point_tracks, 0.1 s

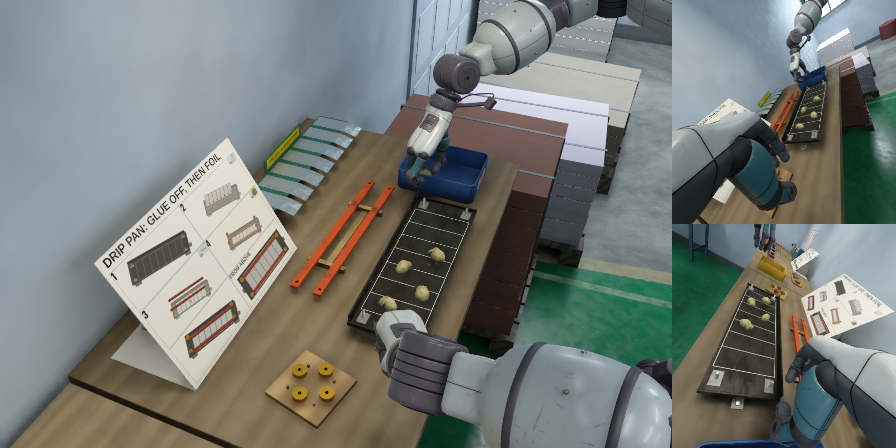R 216 -109 1502, 4 75 66, -71 49 -51, 20, tips 24 30 133, 25 86 135, 9 55 93. L 99 229 977, -3 65 76, 20 75 -64, 34, tips 21 -31 153, 30 -85 155, 6 -85 154. Base. Camera 962, 0 -77 -64
0: (428.0, 135.2, 1.423)
1: (430.5, 173.6, 1.512)
2: (420.0, 181.1, 1.492)
3: (0.024, 0.030, 0.133)
4: (0.025, 0.086, 0.135)
5: (0.009, 0.055, 0.093)
10: (407.6, 329.2, 0.887)
11: (403.2, 385.4, 0.960)
12: (394.2, 354.4, 0.995)
13: (0.021, -0.031, 0.153)
14: (0.030, -0.085, 0.155)
15: (0.006, -0.085, 0.154)
base: (0.000, 0.000, 0.000)

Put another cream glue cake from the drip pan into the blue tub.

0: (429.6, 148.8, 1.385)
1: (432.0, 187.8, 1.473)
2: (420.6, 195.4, 1.453)
4: (0.025, 0.085, 0.135)
10: (407.6, 329.3, 0.887)
11: (403.2, 385.5, 0.960)
12: (394.2, 354.4, 0.995)
13: (0.022, -0.031, 0.153)
